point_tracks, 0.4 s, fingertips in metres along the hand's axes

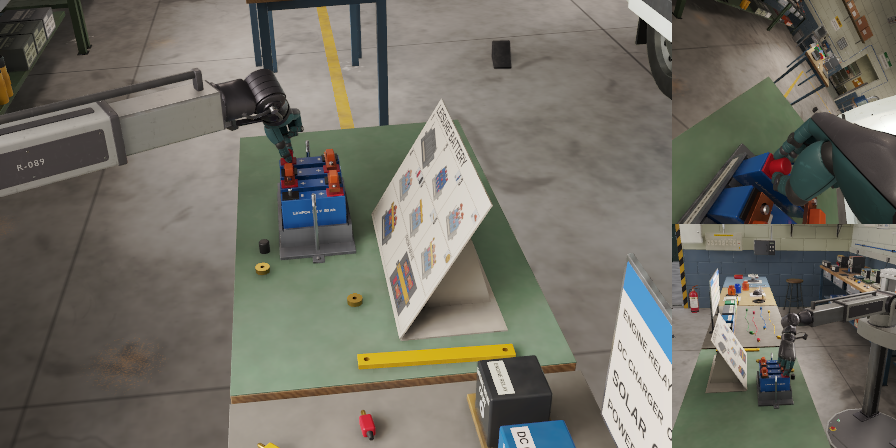R -108 -152 1774, 27 79 55, -9 -55 83, 13, tips 12 32 121, 23 58 122, 7 60 123, -8 29 65, -17 31 57. Base. Camera 949, -5 -84 -54
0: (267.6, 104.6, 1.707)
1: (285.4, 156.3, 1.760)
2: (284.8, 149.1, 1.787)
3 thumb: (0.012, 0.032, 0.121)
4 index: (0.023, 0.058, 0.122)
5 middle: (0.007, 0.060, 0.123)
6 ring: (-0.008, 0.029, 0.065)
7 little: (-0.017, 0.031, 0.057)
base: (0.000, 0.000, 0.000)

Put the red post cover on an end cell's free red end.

0: (268.5, 112.6, 1.716)
1: (285.8, 162.6, 1.774)
2: (285.4, 158.1, 1.790)
3 thumb: (0.018, 0.053, 0.113)
4 index: (0.022, 0.052, 0.120)
5 middle: (0.006, 0.049, 0.118)
6 ring: (-0.008, 0.029, 0.063)
7 little: (-0.016, 0.031, 0.057)
